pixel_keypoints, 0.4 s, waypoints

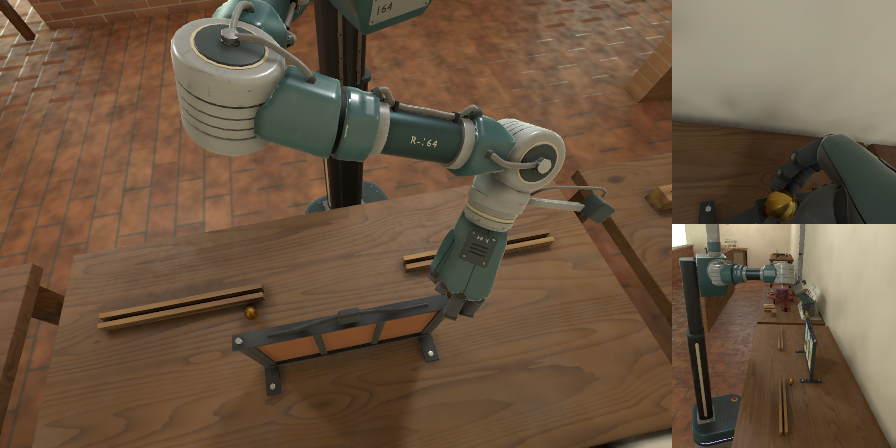R 184 105 510, 3 50 86, -42 79 -44, 21, tips 14 28 124, 24 63 125, 7 65 125, -10 43 55, -22 42 50. Base. Camera 775, -3 -50 -87

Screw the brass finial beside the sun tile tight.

R649556498628600484612607514t501515496i499494498m500493497r500500500l500500500 B500500500
